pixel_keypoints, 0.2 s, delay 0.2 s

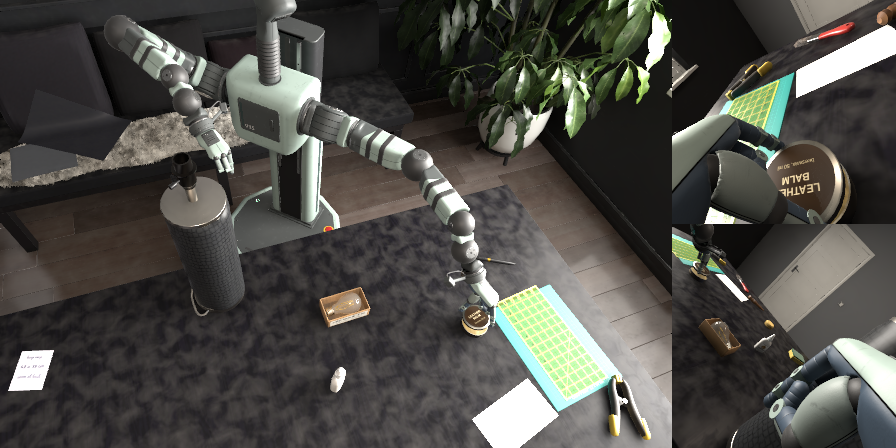R -282 -143 1227, 20 73 65, 55 46 -69, 0, tips 18 37 67, 14 41 105, 5 37 63, -8 34 56. L 390 255 1269, -13 80 58, -84 -40 36, 54, tips 13 6 104, 12 -82 106, 5 -38 53, -8 -36 47. Camera 1200, 7 -59 -81

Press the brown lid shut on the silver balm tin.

R378361500t500500500i500500500m500499501r500500500 L650592510627631507647646510t501478503i501521502m500500501r500500500
